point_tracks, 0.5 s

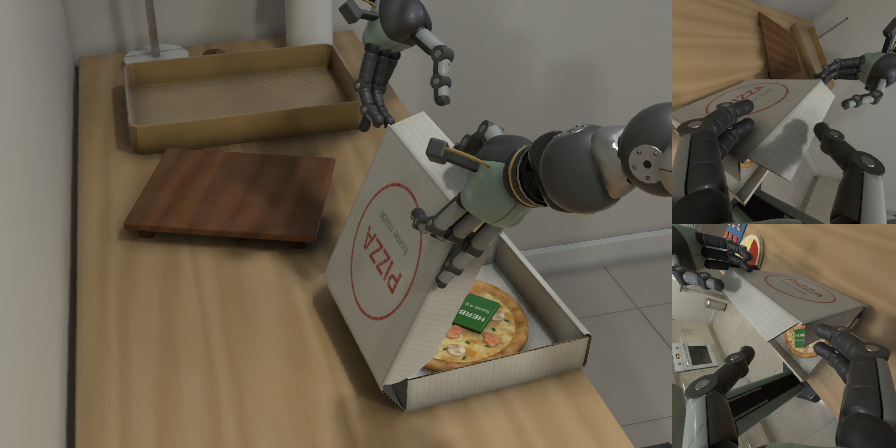R 99 -152 1133, 18 97 -19, -72 26 64, 69, tips 0 -44 145, 23 43 147, 0 42 147, -23 102 129. L 127 -41 977, -37 3 93, 34 -93 16, 70, tips 0 45 145, 23 -42 146, 0 -43 146, -23 -100 131. Base. Camera 791, -1 -83 -56
0: (394.3, 17.9, 1.156)
1: (439.7, 92.0, 1.104)
2: (385.8, 115.9, 1.161)
3: (0.000, -0.044, 0.145)
4: (0.023, 0.043, 0.147)
5: (0.000, 0.042, 0.147)
6: (-0.023, 0.102, 0.129)
10: (511.1, 177.9, 0.865)
11: (463.2, 149.0, 0.984)
12: (437.3, 223.5, 0.969)
13: (0.000, 0.045, 0.145)
14: (0.023, -0.042, 0.146)
15: (0.000, -0.043, 0.146)
16: (-0.023, -0.100, 0.131)
base: (0.000, 0.000, 0.000)

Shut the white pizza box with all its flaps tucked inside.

0: (379.1, 35.9, 1.134)
1: (434.4, 102.2, 1.075)
2: (374.7, 133.4, 1.117)
5: (0.000, 0.043, 0.147)
6: (-0.023, 0.103, 0.129)
10: (518.6, 178.1, 0.856)
11: (480.4, 151.6, 0.978)
12: (442.8, 221.1, 0.961)
14: (0.023, -0.043, 0.146)
16: (-0.023, -0.103, 0.128)
